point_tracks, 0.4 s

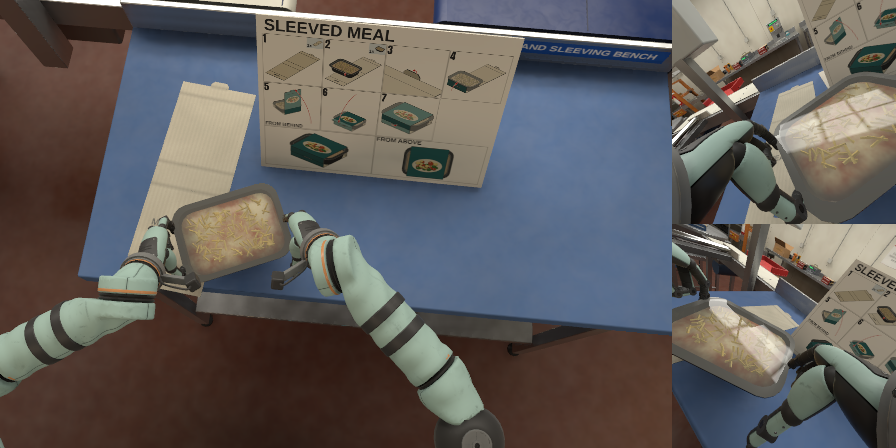R -77 34 1008, -30 37 88, -17 -93 33, 60, tips 13 -11 103, 13 88 104, 5 36 63. L -264 44 1012, 24 20 95, 32 91 -27, 38, tips 10 -5 97, 11 -75 97, 5 -37 61. Base. Camera 1963, 1 -29 -96
0: (307.5, 216.0, 0.902)
1: (292.8, 265.4, 0.995)
2: (285.9, 220.8, 1.021)
3: (0.013, -0.011, 0.103)
4: (0.013, 0.088, 0.104)
5: (0.005, 0.036, 0.063)
10: (140.5, 236.3, 0.898)
11: (183.9, 265.0, 1.004)
12: (175.5, 233.4, 1.020)
13: (0.010, -0.005, 0.097)
14: (0.011, -0.075, 0.097)
15: (0.005, -0.037, 0.061)
base: (0.000, 0.000, 0.000)

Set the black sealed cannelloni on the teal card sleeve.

0: (307.8, 216.4, 0.902)
1: (293.1, 266.0, 0.994)
2: (285.5, 221.2, 1.020)
3: (0.013, -0.010, 0.103)
4: (0.018, 0.093, 0.102)
10: (143.0, 236.0, 0.897)
11: (185.9, 264.5, 1.003)
12: (177.7, 233.4, 1.019)
13: (0.013, -0.005, 0.097)
14: (0.013, -0.073, 0.097)
base: (-0.011, 0.029, 0.022)
